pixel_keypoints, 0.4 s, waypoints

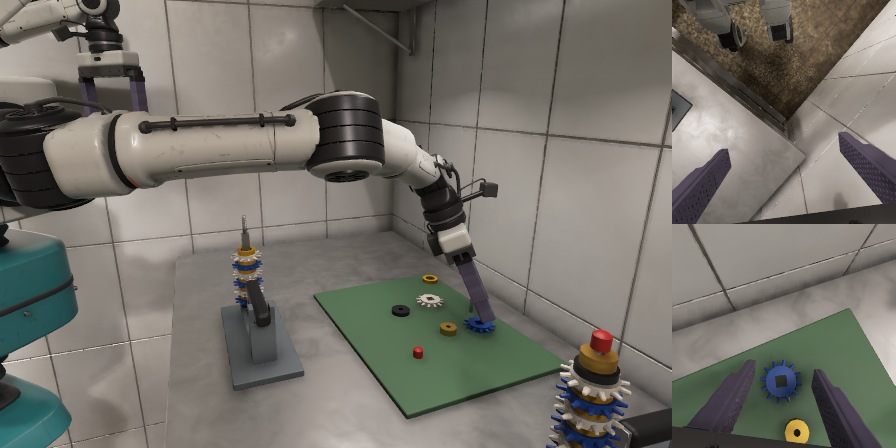R 268 146 769, 42 89 19, -18 28 -94, 67. L -472 -196 920, 1 96 29, -92 -10 38, 128. Base. Camera 1272, -1 -96 -29

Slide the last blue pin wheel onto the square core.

R619556513640623512647658514 L275278500 B500500500
